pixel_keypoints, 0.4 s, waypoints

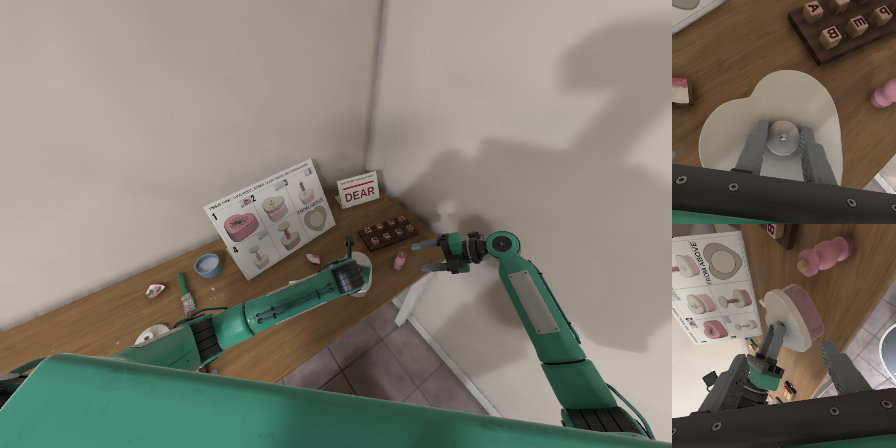R 257 102 718, -79 20 57, 47 81 36, 75. L 58 149 798, 14 9 99, 97 17 -15, 32. Base. Camera 780, 0 -67 -74

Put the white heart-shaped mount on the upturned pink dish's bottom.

R625536497576528501588563499 L513571502523567503510563501 B500500500
